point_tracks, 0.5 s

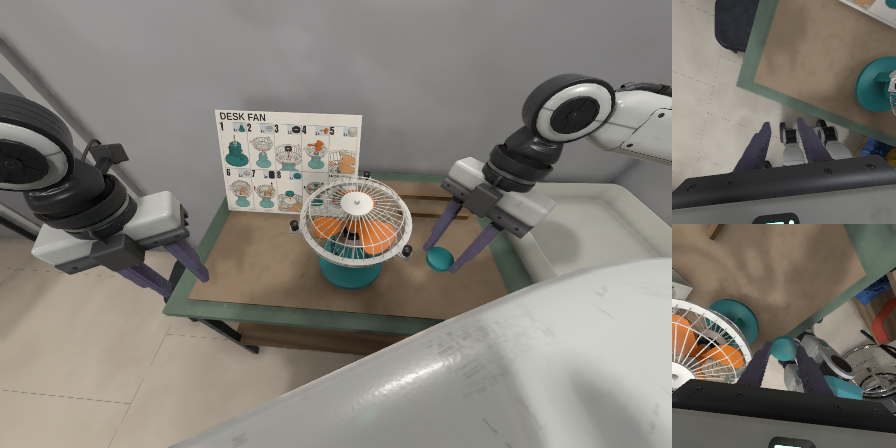R 201 57 421, -19 72 67, 60 63 -50, 47. L -259 96 382, 0 62 78, 91 -33 27, 49. Base. Head -21 51. Camera 579, 0 -63 -78
0: (482.4, 204.3, 0.341)
1: (427.6, 241.6, 0.438)
2: (457.6, 266.5, 0.404)
10: (133.5, 239.3, 0.288)
11: (204.2, 271.5, 0.391)
12: (160.5, 287.5, 0.373)
base: (0.000, 0.000, 0.000)
head: (-0.367, 0.895)

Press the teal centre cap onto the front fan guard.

0: (462.7, 137.8, 0.298)
1: (409.2, 197.5, 0.392)
2: (436.2, 217.6, 0.363)
10: (133.5, 239.3, 0.288)
11: (204.2, 271.4, 0.391)
12: (160.5, 287.4, 0.373)
